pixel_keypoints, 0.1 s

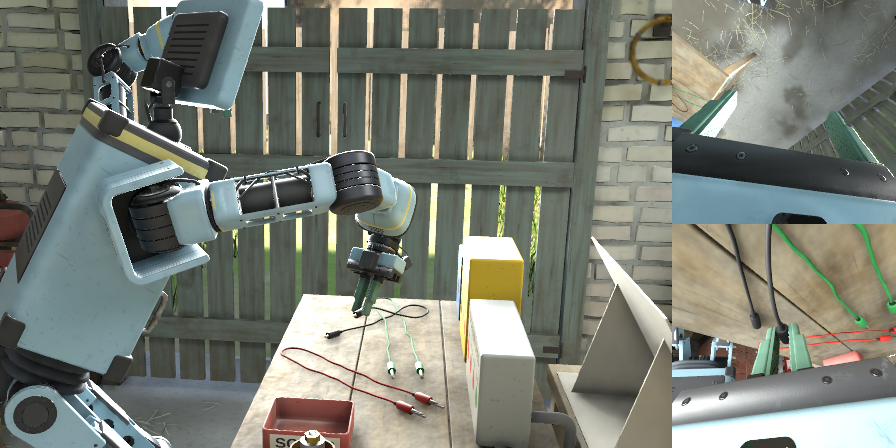R 53 175 1556, -32 92 -23, 82 14 -56, 13. L -289 -286 1890, -1 97 23, -40 -21 89, 110. Base. Camera 588, 1 -97 -23

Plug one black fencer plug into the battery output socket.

R541531512526611504535613512 L384257500 B500500500
